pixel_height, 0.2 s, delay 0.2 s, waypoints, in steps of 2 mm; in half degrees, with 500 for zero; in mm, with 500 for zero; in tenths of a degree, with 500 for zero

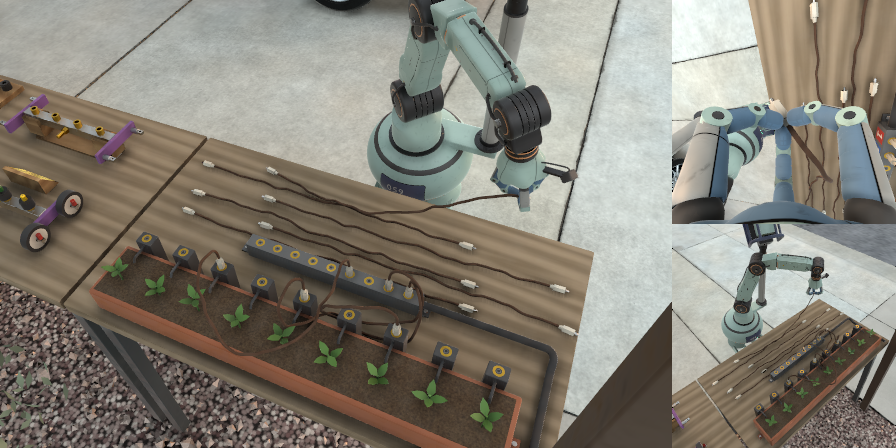R 352 843 766, 24 96 11, -87 26 -42, 7, tips 0 -10 130, 11 6 134, -11 5 133. Base. Camera 1908, -3 77 64, 100 3 0

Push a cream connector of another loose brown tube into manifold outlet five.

R515183558491454514493t500502499i492496494m508497495 B500500500
